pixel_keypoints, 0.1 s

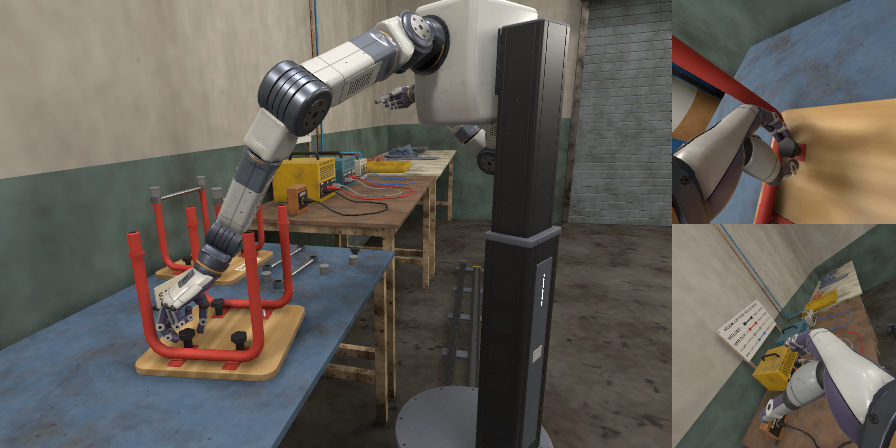R 173 -472 1562, -89 19 41, 33 -35 87, 96, tips 15 -12 123, 21 106 124, 4 106 125, -13 107 122, -28 104 102. L -313 226 863, 5 97 25, 90 -15 41, 36, tips 16 -21 124, 23 -72 126, 6 -72 126, -9 -40 60, -22 -40 54. Base. Camera 1201, -4 -97 -25

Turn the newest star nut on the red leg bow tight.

R574299500 L342579500364649512337667487t500502500i500498500m500497500r500500502l501501502 B500500500
